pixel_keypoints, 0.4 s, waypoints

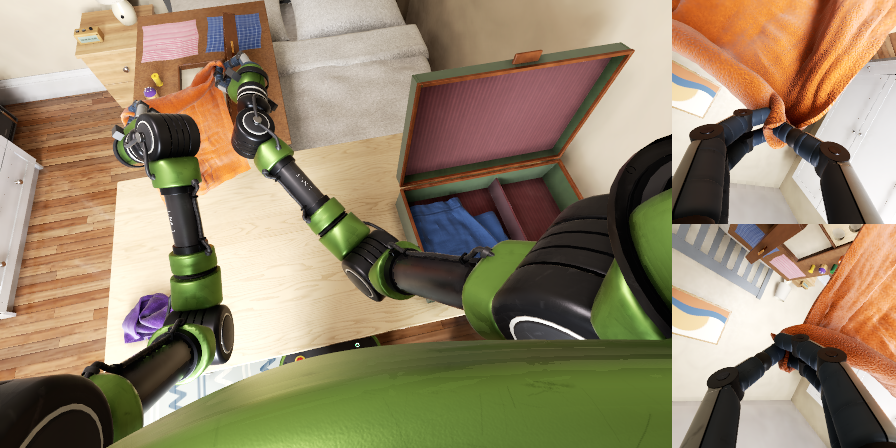R -251 -354 736, -58 -56 59, -57 80 20, 0, tips 0 -7 144, 12 -1 146, -12 5 147. L -430 -217 680, -49 -57 66, -67 73 14, 0, tips 0 -4 141, 12 -20 145, -12 -20 145. Base. Head -15 66. Camera 1027, 0 -40 -91

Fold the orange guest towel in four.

R409292499389264499385275499t500527483i500479487m500476487 L299382499292353499297342499t500482488i500519493m500518494 B500499499
